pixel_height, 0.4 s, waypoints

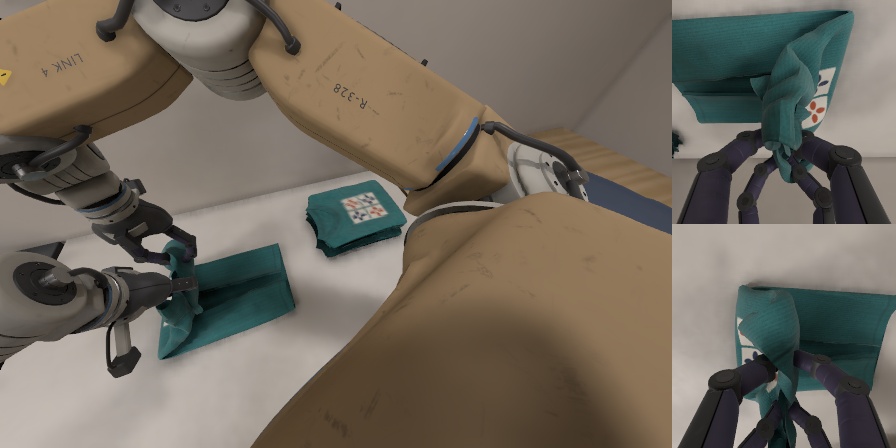R -303 372 227, 1 100 6, 94 -3 35, 1, tips 0 -4 146, 0 13 145. L -280 373 165, -14 88 46, -94 3 -34, 2, tips 0 5 146, 0 -14 145. Base. Head -54 49. Camera 497, 0 76 65, 100 0 0

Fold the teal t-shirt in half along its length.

R174259125500500500499t500526483i500464479 L172290124500500500498t500475484i500534480 B499497500
